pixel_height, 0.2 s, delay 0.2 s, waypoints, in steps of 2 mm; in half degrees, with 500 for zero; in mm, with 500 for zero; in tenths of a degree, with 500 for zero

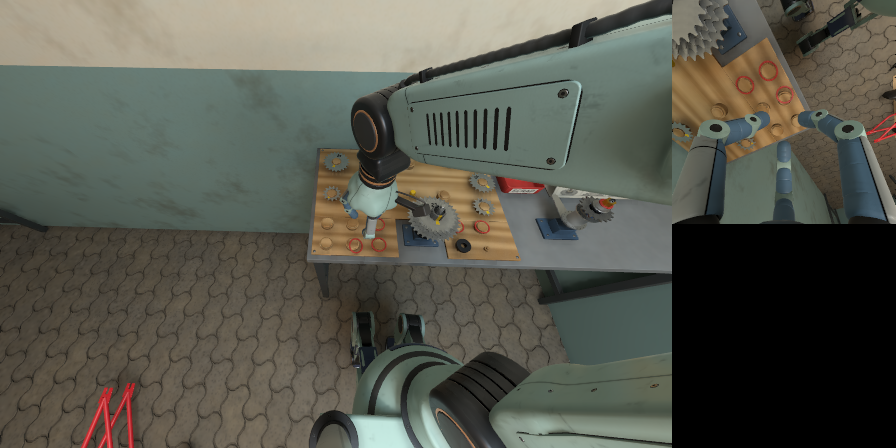R 66 435 238, 0 100 0, -87 0 -49, 38, tips 0 -27 146, 23 13 147, -23 13 146. Base. Camera 1398, 0 89 46, 100 0 0

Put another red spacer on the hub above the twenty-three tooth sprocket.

R365218482500500500597t500449501i547527500m454527500 B500500500
